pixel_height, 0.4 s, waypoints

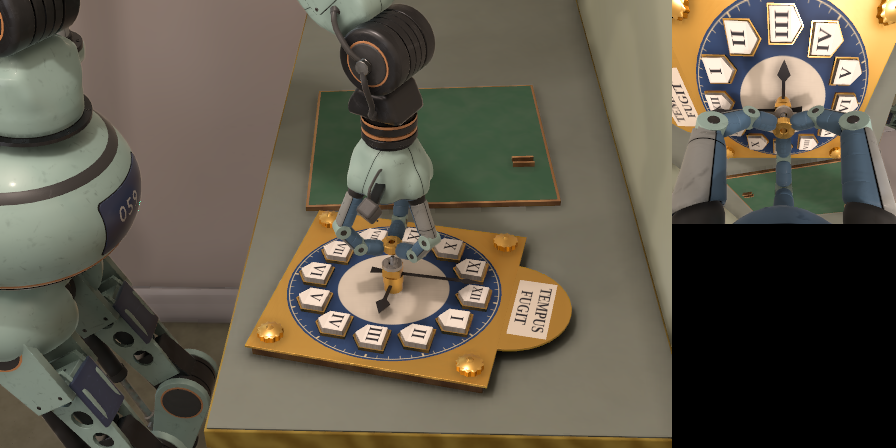R 25 708 952, -1 100 1, -69 -1 72, 18, tips 0 -17 132, 15 8 132, -15 8 132. Base. Camera 781, -3 57 82, 100 5 0

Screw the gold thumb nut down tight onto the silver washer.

R391252068500500500485t500507496i492494494m508494494 B500500500
